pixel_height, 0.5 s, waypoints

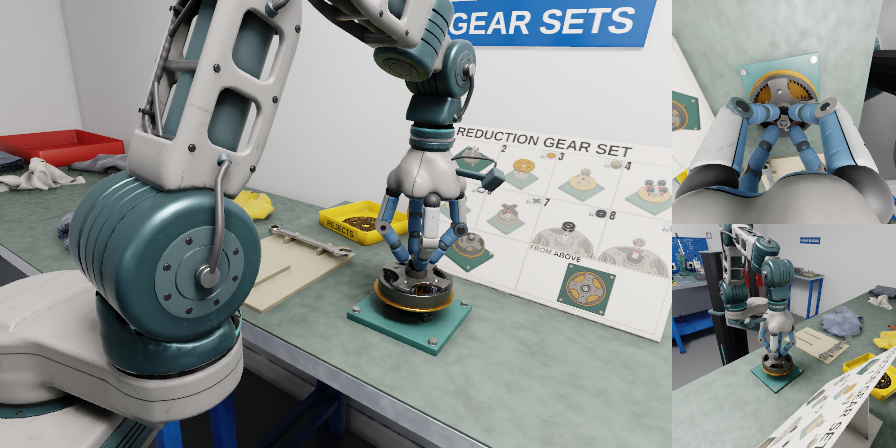R 134 261 573, 0 100 0, -100 0 0, 24, tips 0 -21 157, 22 0 158, 0 22 157, -21 0 157. Base. Camera 371, 1 36 93, 100 -4 0

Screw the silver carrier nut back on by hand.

R417251110500485500486t500508501i498500500m500493500r502500500 B500500500
